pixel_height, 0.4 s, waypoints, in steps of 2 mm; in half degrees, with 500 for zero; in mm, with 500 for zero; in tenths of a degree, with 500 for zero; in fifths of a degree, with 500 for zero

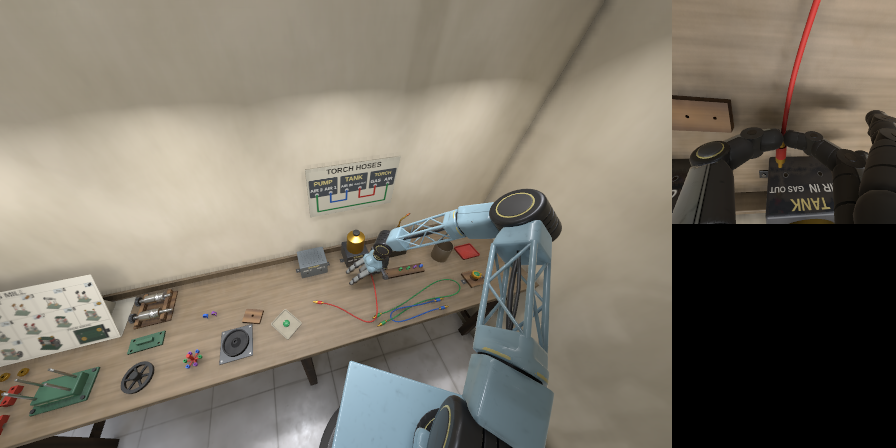R 176 985 630, -10 99 11, -96 -7 -26, 0, tips 0 -13 159, 30 110 168, 0 9 162, -30 110 168. Base. Head 15 45. Camera 1828, 0 71 71, 100 0 0

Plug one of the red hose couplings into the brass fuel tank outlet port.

R369272422501500500500t500507496i500491505m500488493r500491505 B500500500
